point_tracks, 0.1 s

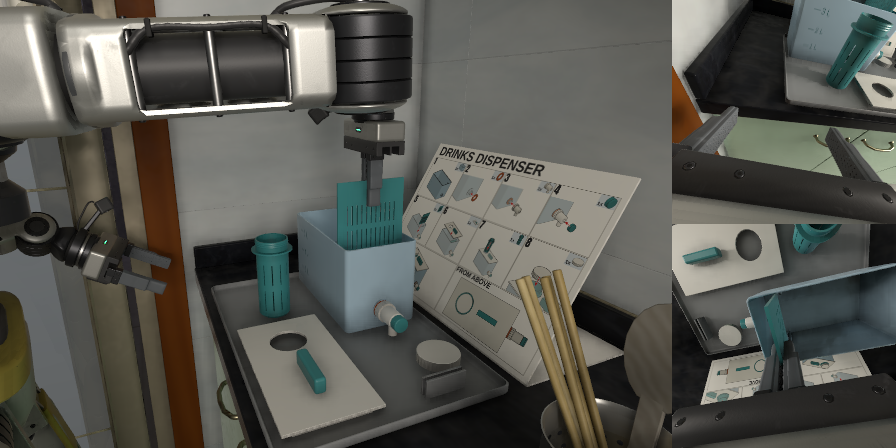R 56 -42 707, 0 96 29, -41 -26 88, 2. L -324 92 828, 86 36 37, 28 27 -92, 110. Base. Camera 1205, -1 -96 -29
0: (371.9, 119.0, 0.673)
1: (373.8, 198.2, 0.698)
2: (367.1, 195.3, 0.717)
10: (91.5, 251.0, 0.785)
11: (156.9, 286.9, 0.768)
12: (162.7, 260.4, 0.888)
base: (0.000, 0.000, 0.000)

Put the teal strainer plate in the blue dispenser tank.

0: (371.6, 134.0, 0.679)
1: (373.0, 211.7, 0.705)
2: (367.2, 208.8, 0.723)
10: (91.5, 251.0, 0.784)
11: (156.9, 287.0, 0.768)
12: (162.8, 260.4, 0.888)
